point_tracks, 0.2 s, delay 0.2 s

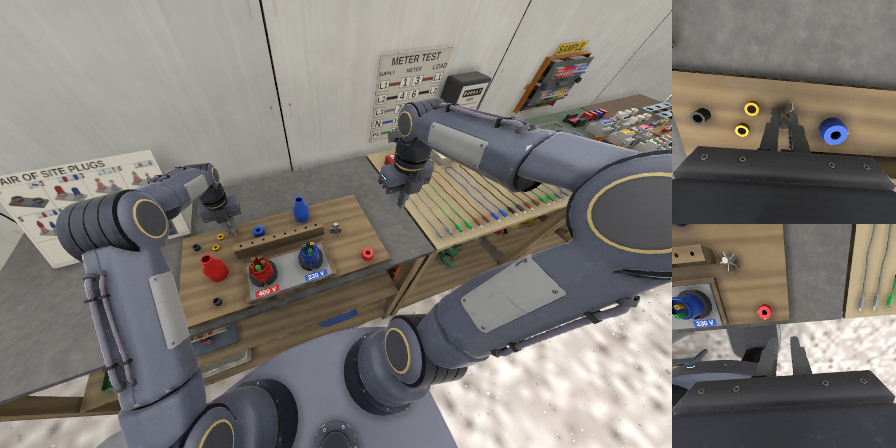R 159 -52 587, 0 62 78, 94 -27 21, 17. L -363 12 777, 0 62 78, 94 -27 21, 12. Base. Camera 678, 0 -62 -78
0: (407.2, 165.6, 0.493)
1: (389.4, 205.1, 0.583)
2: (401.7, 201.6, 0.591)
10: (216.1, 202.5, 0.683)
11: (235.2, 225.2, 0.780)
12: (225.7, 227.7, 0.773)
base: (0.000, 0.000, 0.000)

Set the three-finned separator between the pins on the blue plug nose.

0: (407.1, 165.6, 0.493)
1: (389.4, 205.1, 0.583)
2: (401.7, 201.6, 0.590)
10: (217.4, 194.7, 0.641)
11: (235.5, 220.0, 0.738)
12: (229.3, 222.0, 0.732)
